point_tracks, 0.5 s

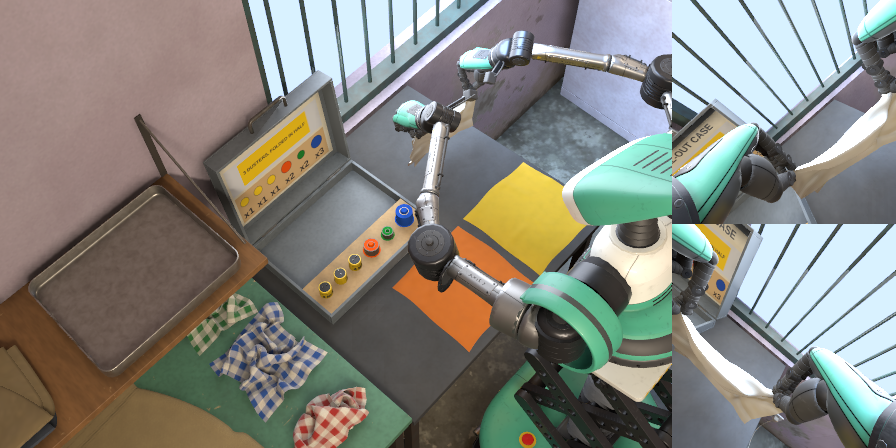R 337 -351 2026, -1 52 86, -80 -52 31, 0, tips 16 37 123, 22 46 124, 6 43 124, -10 43 56, -22 42 51. L 196 -231 1961, 5 45 89, 59 71 -39, 0, tips 16 -34 123, 22 -45 124, 6 -42 123, -10 -43 56, -22 -42 51. Base. Camera 1751, -10 -55 -83
0: (473.9, 53.4, 1.924)
1: (469.8, 88.0, 2.023)
2: (463.2, 84.4, 2.029)
3: (0.016, 0.037, 0.123)
4: (0.022, 0.046, 0.124)
5: (0.006, 0.043, 0.124)
6: (-0.010, 0.043, 0.056)
7: (-0.022, 0.042, 0.051)
10: (415.7, 101.9, 1.854)
11: (416.4, 132.8, 1.957)
12: (411.3, 127.4, 1.965)
13: (0.016, -0.034, 0.123)
14: (0.022, -0.045, 0.124)
15: (0.006, -0.042, 0.123)
16: (-0.010, -0.043, 0.056)
17: (-0.022, -0.042, 0.051)
base: (0.000, 0.000, 0.000)

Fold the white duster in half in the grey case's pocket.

0: (470.1, 51.3, 1.920)
1: (465.2, 85.5, 2.021)
2: (458.6, 81.8, 2.027)
3: (0.018, 0.061, 0.112)
4: (0.019, 0.034, 0.119)
5: (0.004, 0.034, 0.118)
7: (-0.021, 0.042, 0.051)
10: (411.0, 100.4, 1.849)
11: (411.1, 130.7, 1.953)
12: (406.1, 125.3, 1.961)
13: (0.018, -0.059, 0.113)
14: (0.019, -0.034, 0.118)
15: (0.004, -0.034, 0.118)
17: (-0.021, -0.042, 0.051)
